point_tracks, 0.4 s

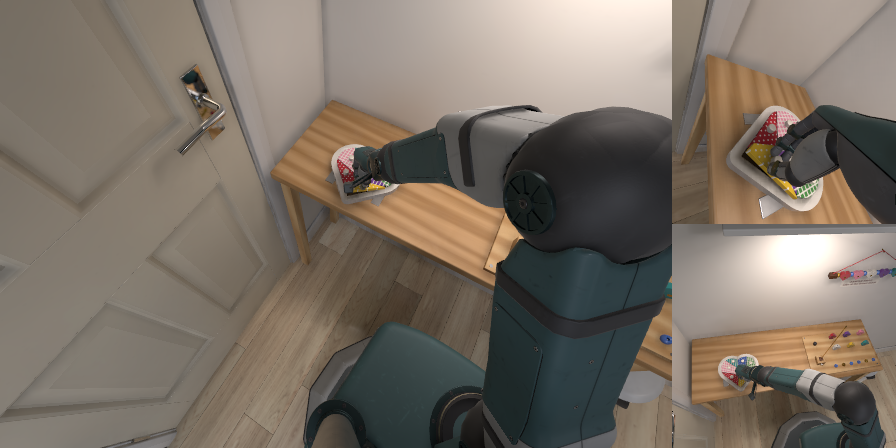R 66 -108 773, -1 46 89, -22 -86 45, 7, tips 15 34 124, 23 55 126, 6 57 126. Camera 689, 0 -46 -89
0: (365.9, 147.8, 0.667)
1: (362.5, 184.5, 0.767)
2: (359.7, 176.0, 0.779)
3: (0.015, 0.034, 0.124)
4: (0.023, 0.055, 0.126)
5: (0.006, 0.057, 0.126)

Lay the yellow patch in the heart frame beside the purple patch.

0: (362.2, 147.1, 0.672)
1: (361.6, 183.5, 0.772)
2: (359.1, 177.4, 0.781)
3: (0.015, 0.039, 0.123)
4: (0.024, 0.054, 0.125)
5: (0.006, 0.053, 0.125)
